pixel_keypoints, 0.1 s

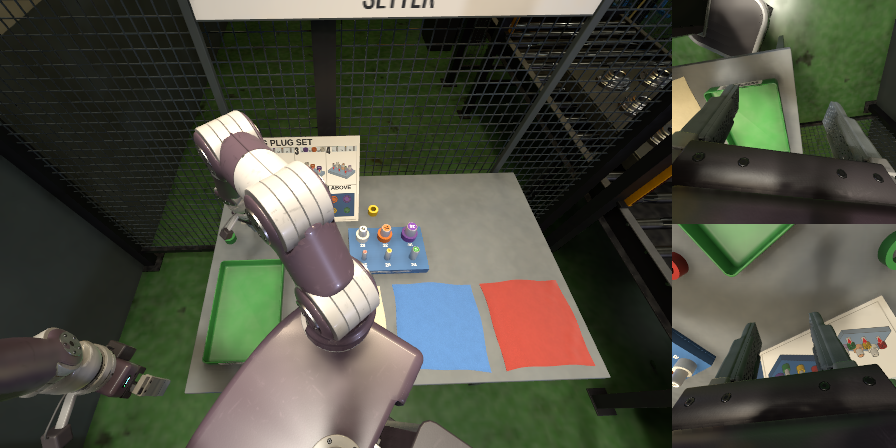R -221 16 917, 14 45 88, -91 -28 29, 54. L -380 296 571, -1 54 84, -95 -26 15, 94. Base. Head -57 57. Camera 902, 0 -54 -84

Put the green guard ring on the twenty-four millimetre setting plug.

R403474505428508508406500500 L261717500278713500328743500 B500500500
